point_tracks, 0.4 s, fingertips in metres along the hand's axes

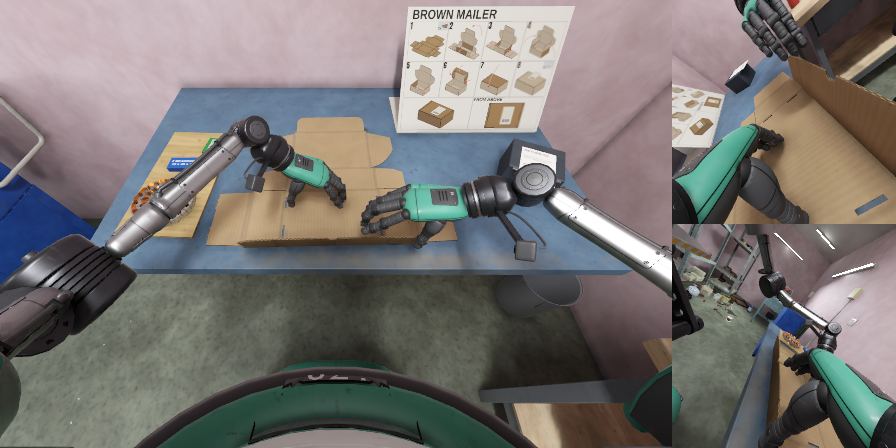R 108 22 499, -41 49 77, -91 -30 -29, 96, tips 15 -12 123, 21 104 125, 4 106 125, -12 107 122, -28 103 103. L -47 -50 635, 3 55 84, -100 2 2, 96, tips 14 12 122, 21 -104 125, 4 -107 125, -12 -106 122, -28 -105 102. Base. Head 0 52. Camera 1335, 0 -56 -83
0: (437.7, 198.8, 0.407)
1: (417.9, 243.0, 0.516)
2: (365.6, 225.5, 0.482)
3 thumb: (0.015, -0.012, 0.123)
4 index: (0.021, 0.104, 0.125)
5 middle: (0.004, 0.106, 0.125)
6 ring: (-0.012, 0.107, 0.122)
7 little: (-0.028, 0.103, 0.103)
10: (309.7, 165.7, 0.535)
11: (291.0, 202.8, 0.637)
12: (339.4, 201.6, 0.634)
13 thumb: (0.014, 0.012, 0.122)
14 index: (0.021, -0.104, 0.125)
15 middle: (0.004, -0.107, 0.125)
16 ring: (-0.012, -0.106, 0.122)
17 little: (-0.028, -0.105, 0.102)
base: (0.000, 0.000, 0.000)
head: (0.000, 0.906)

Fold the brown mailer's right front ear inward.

0: (424.7, 171.7, 0.455)
1: (402.2, 217.8, 0.564)
2: (358.2, 206.1, 0.507)
4 index: (0.021, 0.106, 0.124)
7 little: (-0.028, 0.104, 0.102)
10: (310.0, 171.3, 0.546)
11: (291.5, 206.8, 0.645)
12: (335.5, 207.2, 0.646)
13 thumb: (0.013, 0.008, 0.124)
14 index: (0.021, -0.106, 0.125)
15 middle: (0.008, -0.091, 0.127)
